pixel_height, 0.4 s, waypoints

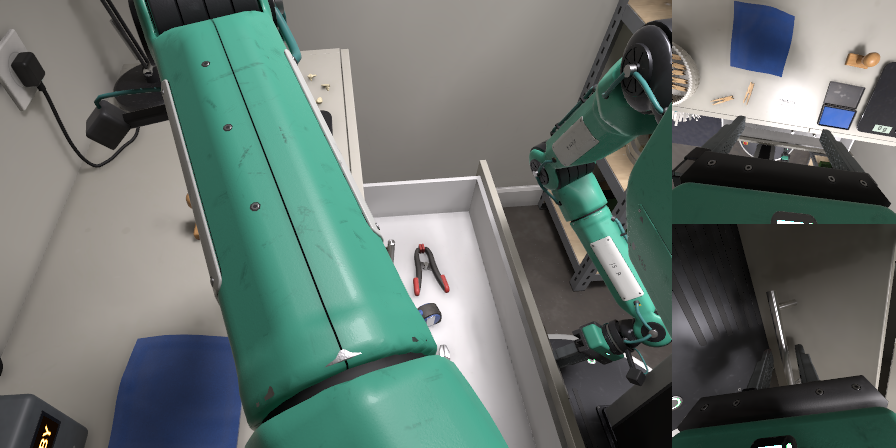R 433 1041 428, -70 71 -4, -71 -70 -2, 33. L -92 360 295, 0 100 0, -4 0 100, 110. Camera 1117, -4 78 63, 100 6 0

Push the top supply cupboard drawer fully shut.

R553360071500500500500 L262221758500500500500
